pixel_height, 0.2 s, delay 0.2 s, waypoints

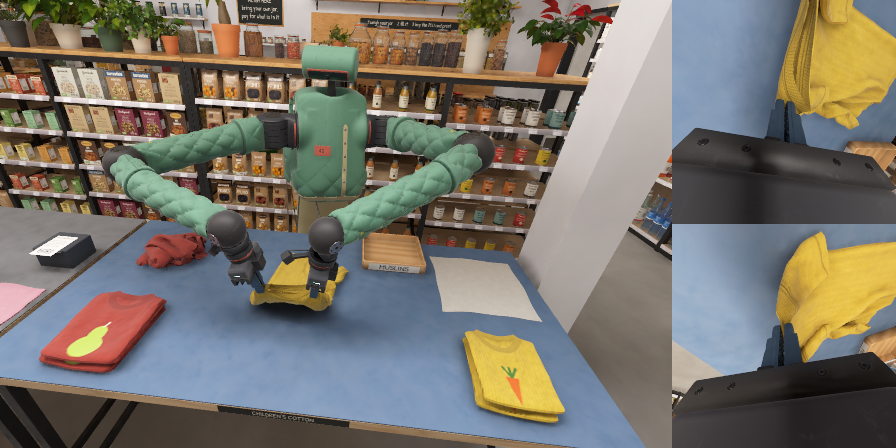R -178 580 666, 27 95 14, 9 -17 98, 4. L -31 578 653, -14 97 19, 10 -17 98, 3. Base. Camera 711, 2 49 87, 100 -5 0

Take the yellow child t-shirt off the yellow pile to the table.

R254314086506500499502 L309319088498500500498 B500500500
